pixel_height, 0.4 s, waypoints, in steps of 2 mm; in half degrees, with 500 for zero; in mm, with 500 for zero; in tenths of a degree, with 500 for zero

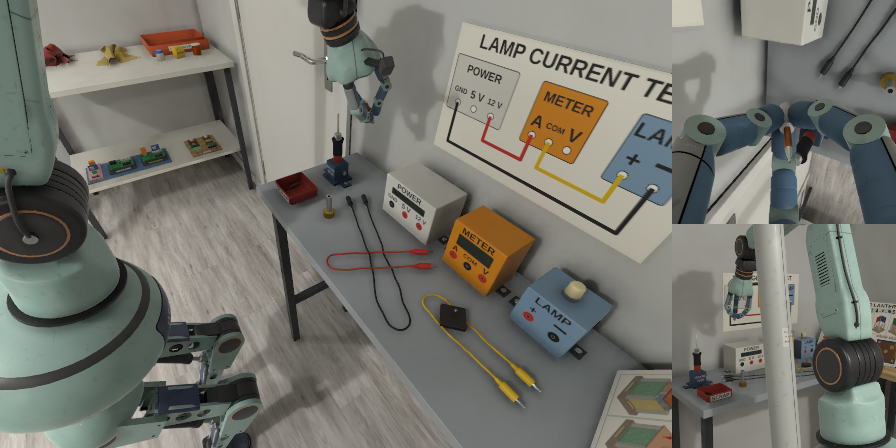R 69 269 616, 38 91 19, -91 40 -8, 4, tips 0 -9 146, 10 6 146, -8 4 145. Base. Camera 1317, 1 68 73, 100 -1 0

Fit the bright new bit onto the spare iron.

R339092517475472540496t500511494i484488490m514495492
